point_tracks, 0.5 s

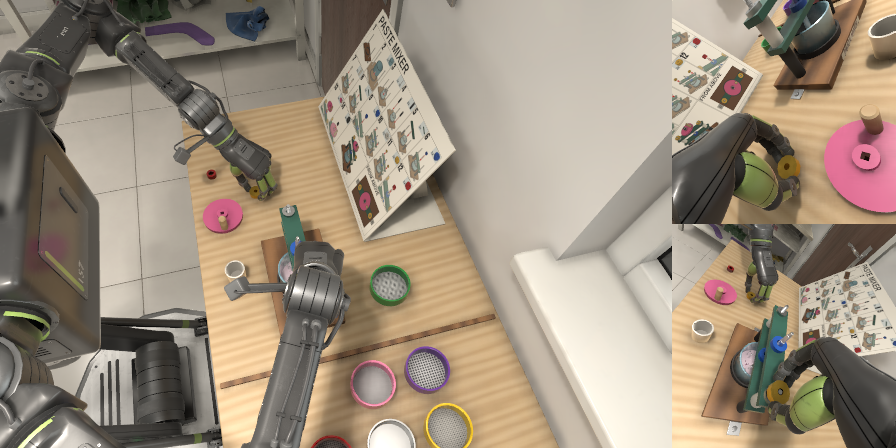R -47 103 819, -3 53 85, 2 -85 53, 22, tips 15 27 124, 24 64 126, 7 64 126, -10 43 55, -22 41 51. L -185 -77 1103, 2 54 84, -91 -35 24, 22, tips 15 -28 124, 24 -66 125, 6 -66 125, -10 -40 58, -21 -40 52. Base. Camera 916, 2 -53 -85
0: (305.9, 249.8, 0.717)
1: (306.8, 295.1, 0.808)
2: (308.1, 272.4, 0.830)
3: (0.015, 0.027, 0.124)
4: (0.024, 0.064, 0.126)
5: (0.007, 0.064, 0.126)
6: (-0.010, 0.043, 0.055)
7: (-0.022, 0.041, 0.051)
10: (245.1, 154.7, 1.002)
11: (246.2, 186.3, 1.108)
12: (262.2, 192.4, 1.098)
13: (0.015, -0.028, 0.124)
14: (0.024, -0.066, 0.125)
15: (0.006, -0.066, 0.125)
16: (-0.010, -0.040, 0.058)
17: (-0.021, -0.040, 0.052)
base: (0.000, 0.000, 0.000)

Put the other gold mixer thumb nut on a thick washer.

0: (306.0, 250.1, 0.718)
1: (307.1, 291.4, 0.813)
2: (307.9, 276.6, 0.827)
3: (0.017, 0.042, 0.120)
4: (0.023, 0.056, 0.124)
5: (0.007, 0.058, 0.123)
6: (-0.010, 0.044, 0.055)
7: (-0.021, 0.041, 0.051)
10: (245.5, 142.2, 0.951)
11: (249.6, 177.4, 1.056)
12: (260.0, 182.4, 1.048)
13: (0.016, -0.040, 0.121)
14: (0.023, -0.059, 0.124)
15: (0.006, -0.060, 0.123)
16: (-0.010, -0.041, 0.057)
17: (-0.022, -0.042, 0.051)
